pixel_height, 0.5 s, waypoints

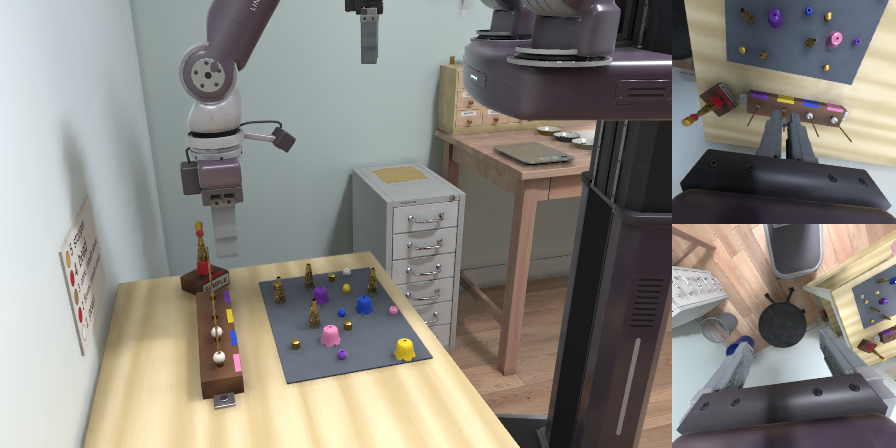R 63 100 1117, 0 100 0, -9 0 -100, 94. L -151 300 678, 0 100 0, 25 0 -97, 13. Base. Camera 431, -1 37 93, 100 2 0

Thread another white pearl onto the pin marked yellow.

R369054330500500500500 L207247132500500500498 B500500500
